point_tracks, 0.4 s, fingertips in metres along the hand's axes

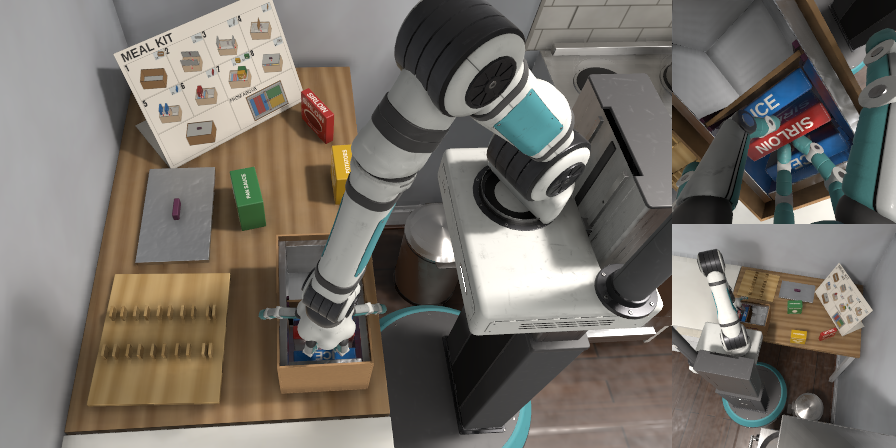R -23 203 1056, -6 41 91, 6 91 -41, 24, tips 0 -21 147, 112 -36 129, 11 16 146, -11 16 147, -110 -36 130. Base. Camera 1112, 3 -56 -83
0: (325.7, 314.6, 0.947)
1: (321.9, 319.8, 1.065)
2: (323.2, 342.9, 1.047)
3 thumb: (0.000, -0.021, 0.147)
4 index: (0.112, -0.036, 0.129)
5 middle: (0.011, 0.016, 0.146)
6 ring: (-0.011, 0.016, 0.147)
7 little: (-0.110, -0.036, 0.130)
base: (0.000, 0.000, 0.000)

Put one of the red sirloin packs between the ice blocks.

0: (325.9, 310.9, 0.953)
1: (322.1, 322.5, 1.067)
2: (322.9, 337.5, 1.054)
3 thumb: (0.000, -0.008, 0.140)
4 index: (0.111, -0.037, 0.129)
5 middle: (0.011, 0.006, 0.142)
6 ring: (-0.009, 0.005, 0.143)
7 little: (-0.112, -0.036, 0.129)
